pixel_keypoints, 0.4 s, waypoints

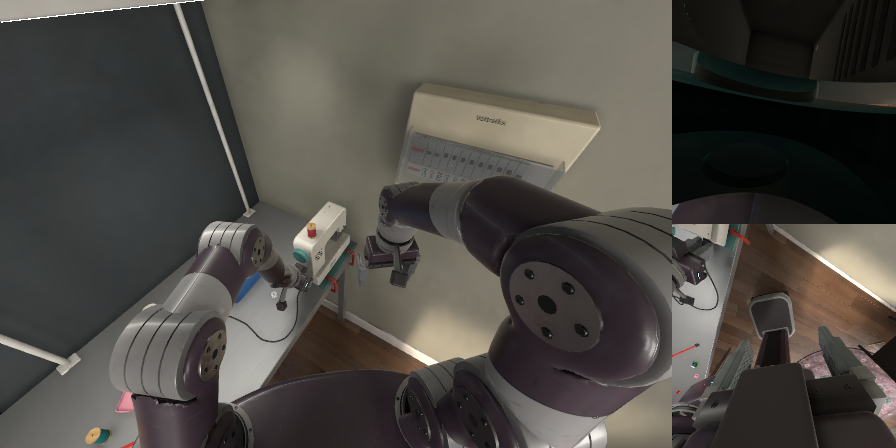R 110 120 572, 0 69 72, 99 -9 9, 94. L -106 202 883, 24 31 92, 86 37 -35, 19. Base. Camera 825, 0 -69 -72

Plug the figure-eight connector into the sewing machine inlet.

R555527499522580500570572500 L455580499475589497463580501 B500500500
